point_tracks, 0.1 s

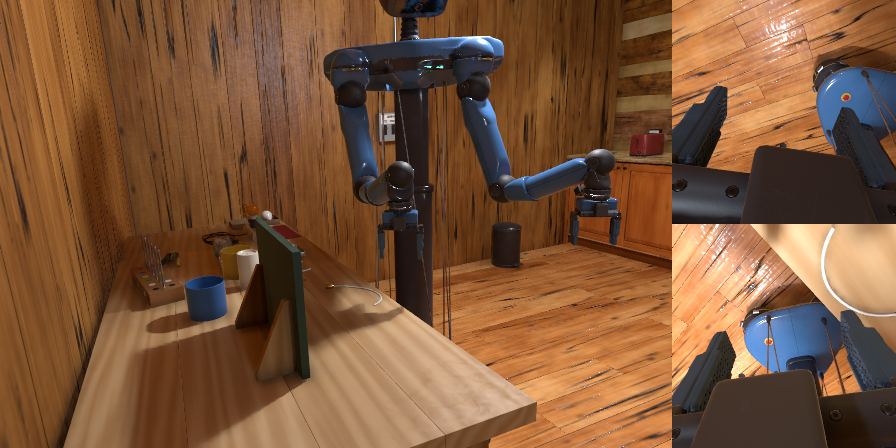R 183 85 1234, 4 98 20, -98 0 21, 94. L 746 46 1265, 6 97 23, -98 1 19, 94. Base. Camera 1352, -6 -97 -22
0: (399.2, 211.1, 1.209)
1: (420.3, 253.3, 1.221)
2: (379.6, 252.6, 1.246)
10: (595.5, 198.2, 1.238)
11: (571.0, 239.1, 1.276)
12: (613.9, 238.9, 1.255)
base: (0.000, 0.000, 0.000)

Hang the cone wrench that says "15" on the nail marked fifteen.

0: (380.2, 210.1, 1.226)
1: (397.6, 252.6, 1.233)
2: (362.8, 250.9, 1.259)
10: (595.0, 197.9, 1.239)
11: (570.5, 238.8, 1.277)
12: (613.5, 238.5, 1.255)
